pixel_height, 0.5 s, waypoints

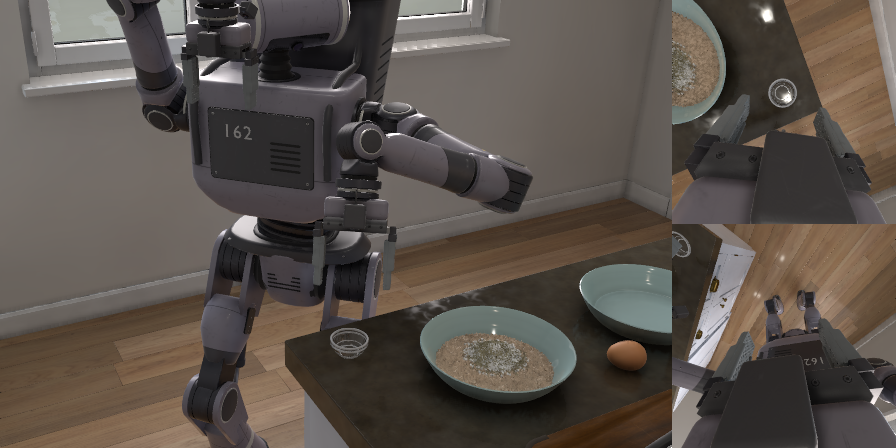R -186 356 1267, 0 100 0, -95 0 30, 94. L 34 571 1037, -5 92 -38, -99 -1 11, 94. Camera 689, 1 42 91, 100 -2 0

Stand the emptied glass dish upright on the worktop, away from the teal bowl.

L353251159500500500501
